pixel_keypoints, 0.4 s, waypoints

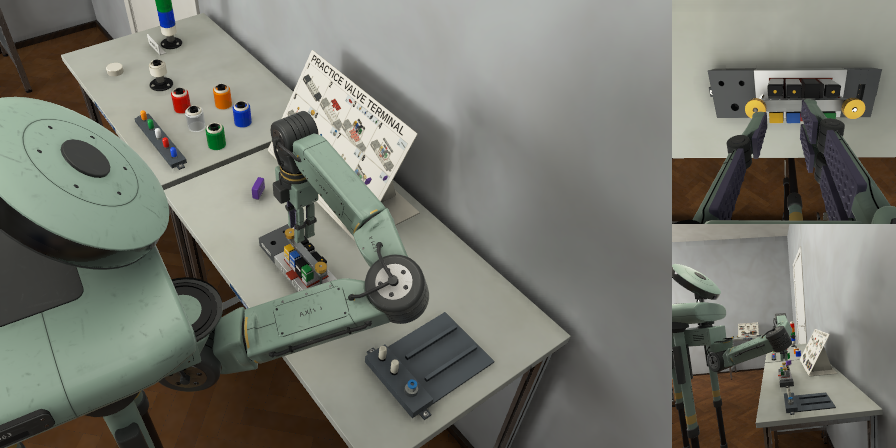R -80 4 1362, -1 70 71, 56 59 -58, 34. Base. Camera 1115, 1 -70 -71

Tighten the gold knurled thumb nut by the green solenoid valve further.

R465445489454507479480509501 B500500500
